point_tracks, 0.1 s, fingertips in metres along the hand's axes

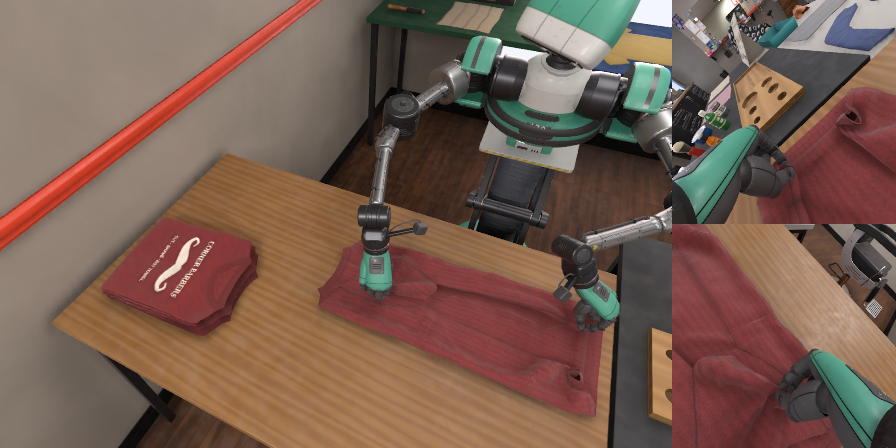R 126 156 1072, 17 40 90, -7 92 -39, 0, tips 15 45 122, 17 59 126, 4 56 125, -13 52 122, -27 53 109. L 580 238 984, 3 67 74, -82 -41 41, 0, tips 18 -43 123, 17 -53 124, 7 -45 63, -10 -43 56, -22 -42 51. Base. Camera 1746, -3 -67 -74
0: (381.4, 270.2, 0.964)
1: (384.7, 280.3, 1.076)
2: (384.6, 288.0, 1.068)
3 thumb: (0.015, 0.045, 0.122)
4 index: (0.017, 0.059, 0.126)
5 middle: (0.004, 0.056, 0.125)
6 ring: (-0.013, 0.052, 0.122)
7 little: (-0.027, 0.053, 0.109)
10: (606.3, 297.2, 0.895)
11: (578.9, 322.9, 0.988)
12: (588.0, 327.2, 0.980)
13 thumb: (0.018, -0.043, 0.123)
14 index: (0.017, -0.053, 0.124)
15 middle: (0.007, -0.045, 0.063)
16 ring: (-0.010, -0.043, 0.056)
17 little: (-0.022, -0.042, 0.051)
base: (0.000, 0.000, 0.000)

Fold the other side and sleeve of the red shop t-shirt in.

0: (380.8, 270.5, 0.964)
1: (384.1, 280.6, 1.076)
2: (384.0, 288.3, 1.068)
3 thumb: (0.019, 0.072, 0.107)
4 index: (0.020, 0.038, 0.117)
5 middle: (0.005, 0.047, 0.120)
6 ring: (-0.013, 0.051, 0.122)
7 little: (-0.027, 0.054, 0.109)
10: (607.0, 297.9, 0.891)
11: (579.5, 323.6, 0.984)
12: (588.6, 328.0, 0.976)
13 thumb: (0.019, -0.072, 0.106)
14 index: (0.023, -0.025, 0.107)
16 ring: (-0.010, -0.042, 0.056)
17 little: (-0.021, -0.041, 0.052)
